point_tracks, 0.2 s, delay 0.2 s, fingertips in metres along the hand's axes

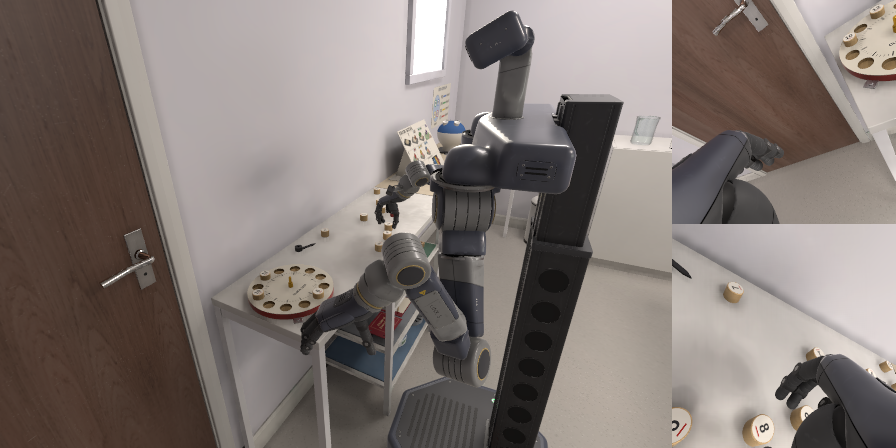R 190 -5 1335, 4 91 42, -64 -30 71, 46, tips 15 16 124, 24 78 125, 6 77 125, -10 40 66, -21 40 59. L 8 230 691, 3 91 42, 97 7 -23, 96, tips 15 12 123, 21 -106 124, 4 -106 125, -13 -107 122, -28 -104 102. Base. Camera 1430, -4 -91 -42
0: (387.3, 191.0, 1.285)
1: (393.4, 224.4, 1.311)
2: (380.1, 219.1, 1.358)
3 thumb: (0.015, 0.016, 0.124)
4 index: (0.024, 0.078, 0.125)
5 middle: (0.006, 0.077, 0.125)
6 ring: (-0.010, 0.040, 0.066)
7 little: (-0.021, 0.040, 0.059)
10: (337.5, 291.6, 0.641)
11: (369.5, 348.2, 0.678)
12: (310.3, 339.4, 0.704)
13 thumb: (0.015, 0.012, 0.123)
14 index: (0.021, -0.106, 0.124)
15 middle: (0.004, -0.106, 0.125)
16 ring: (-0.013, -0.107, 0.122)
17 little: (-0.028, -0.104, 0.102)
base: (0.000, 0.000, 0.000)

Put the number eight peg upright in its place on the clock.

0: (387.8, 192.9, 1.290)
1: (393.7, 226.1, 1.318)
2: (380.6, 220.8, 1.364)
3 thumb: (0.015, 0.018, 0.124)
4 index: (0.024, 0.076, 0.125)
5 middle: (0.006, 0.075, 0.125)
6 ring: (-0.010, 0.041, 0.066)
10: (337.3, 291.7, 0.641)
11: (369.3, 348.2, 0.678)
12: (310.1, 339.4, 0.704)
